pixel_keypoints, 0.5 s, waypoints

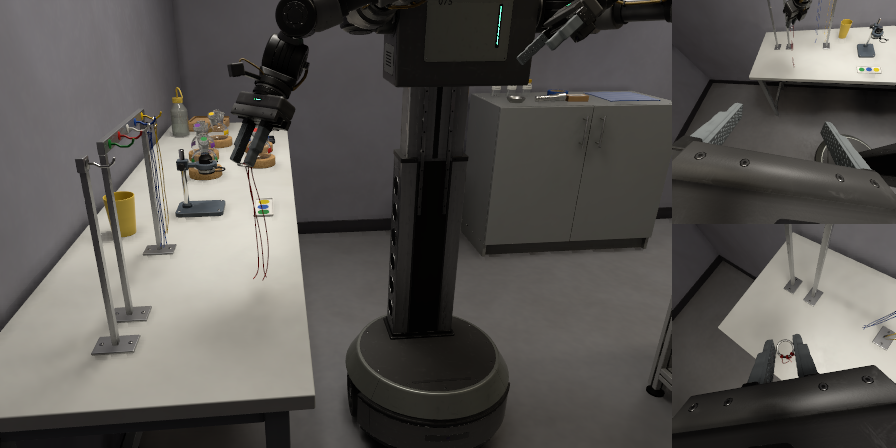R -170 -122 988, -36 92 -13, -80 -23 55, 25. L 402 -345 1066, -73 69 -4, -13 -7 99, 110. Camera 1346, 0 -92 -38

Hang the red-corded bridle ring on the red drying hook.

R393252440352335462351328473 L742180500
